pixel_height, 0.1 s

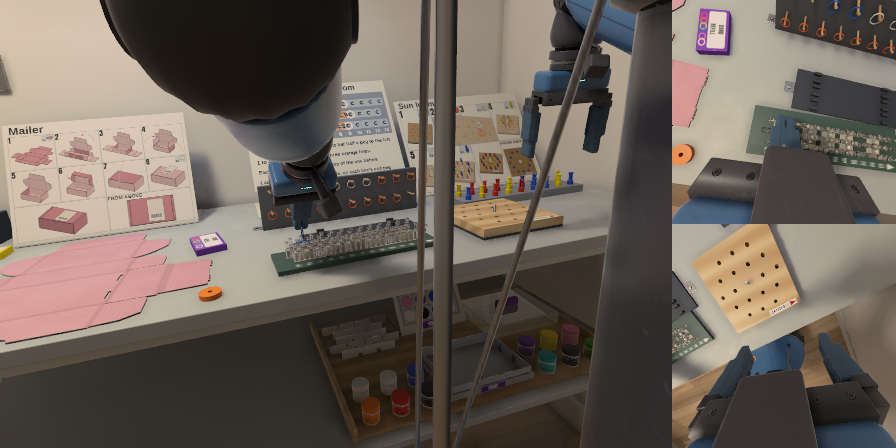R 374 87 649, 1 99 14, 100 0 -2, 94. L -76 171 623, -18 79 59, 96 0 29, 1. Base. Camera 250, -2 28 96, 100 8 0

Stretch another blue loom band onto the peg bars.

R559146163 L299218079500500500504 B500500500
